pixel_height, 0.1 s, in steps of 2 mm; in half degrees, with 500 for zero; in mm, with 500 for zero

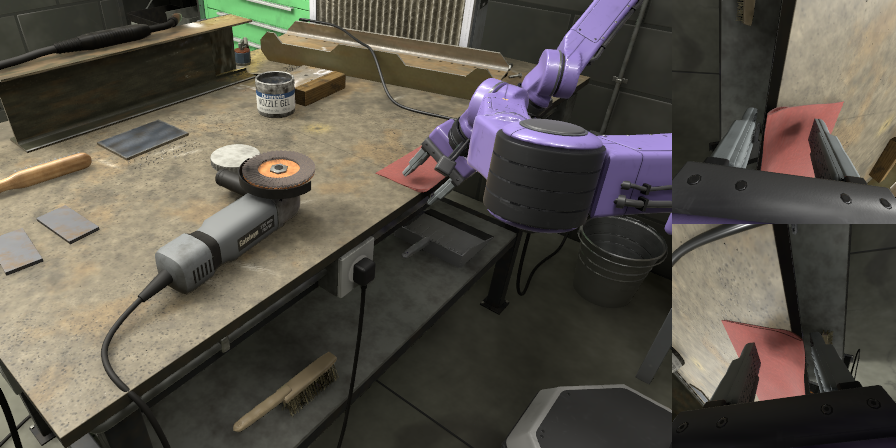R 291 481 954, -49 83 26, 63 54 -56, 56. L 165 483 816, -40 84 36, -63 -54 56, 59. Camera 1350, 1 58 82, 100 -1 0

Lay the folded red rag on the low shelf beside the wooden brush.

R475144438499500500486 L422179437499500500478
